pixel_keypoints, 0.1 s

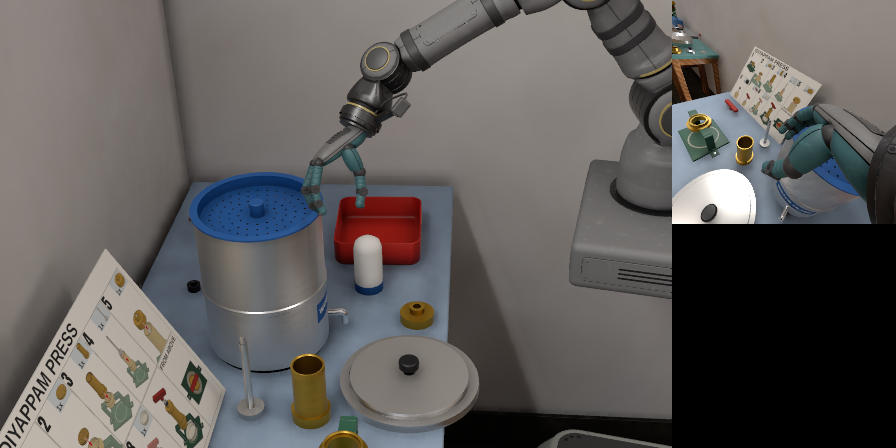R 7 -29 1463, 16 99 5, -96 17 -21, 45, tips 12 11 104, 17 68 106, 4 68 105. Base. Camera 1780, -5 -85 -53

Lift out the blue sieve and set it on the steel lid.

R464322514496439510449446515t500500500i500500500m500500500
